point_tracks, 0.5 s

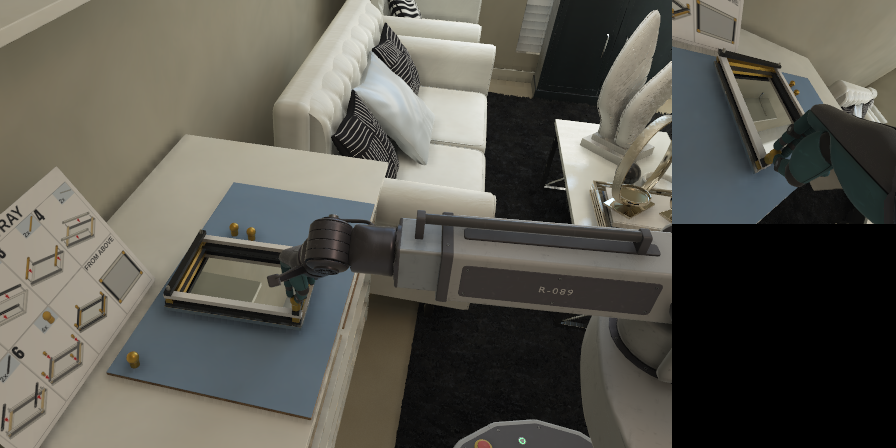R -74 130 1018, -2 78 62, -42 -57 71, 3, tips 15 39 120, 24 58 122, 6 57 123, -9 31 76, -18 32 68. Base. Camera 839, 2 -78 -63
0: (293.5, 243.8, 0.944)
1: (297.6, 297.1, 1.010)
2: (293.0, 288.8, 1.026)
3: (0.015, 0.039, 0.120)
4: (0.024, 0.058, 0.122)
5: (0.006, 0.057, 0.123)
6: (-0.009, 0.031, 0.076)
7: (-0.018, 0.032, 0.068)
base: (0.000, 0.000, 0.000)

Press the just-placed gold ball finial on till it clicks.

0: (293.7, 250.0, 0.954)
1: (297.5, 301.7, 1.021)
2: (293.5, 294.6, 1.035)
3: (0.016, 0.044, 0.119)
4: (0.023, 0.058, 0.122)
5: (0.006, 0.052, 0.121)
6: (-0.009, 0.030, 0.073)
7: (-0.017, 0.032, 0.067)
